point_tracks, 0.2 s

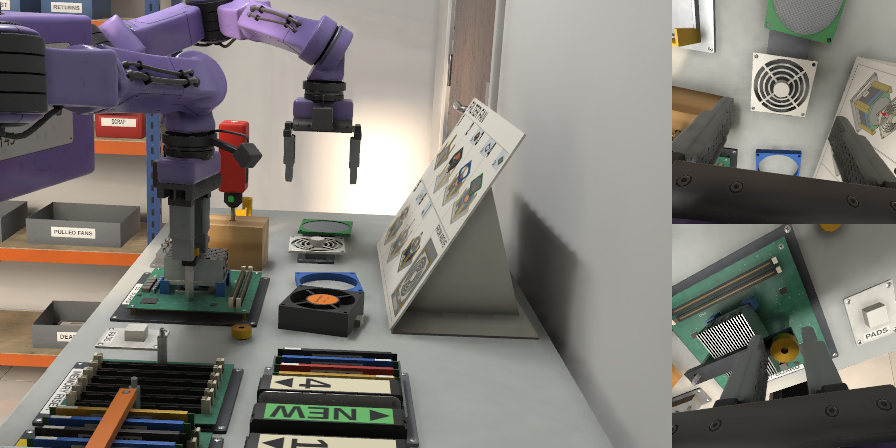R -192 30 1189, -4 97 24, -26 22 -94, 35. L -24 -81 1480, -4 97 23, 100 4 -1, 94. Base. Camera 415, 4 -97 -24
0: (188.9, 155.8, 1.160)
1: (197.6, 240.6, 1.215)
2: (180.5, 250.9, 1.163)
10: (322.9, 100.2, 1.451)
11: (354.9, 175.0, 1.479)
12: (285.6, 172.1, 1.480)
base: (0.000, 0.000, 0.000)

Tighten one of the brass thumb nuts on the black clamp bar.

0: (189.3, 156.0, 1.161)
1: (184.3, 240.7, 1.214)
2: (194.8, 251.4, 1.165)
10: (322.9, 100.2, 1.451)
11: (355.0, 175.0, 1.479)
12: (285.7, 172.1, 1.480)
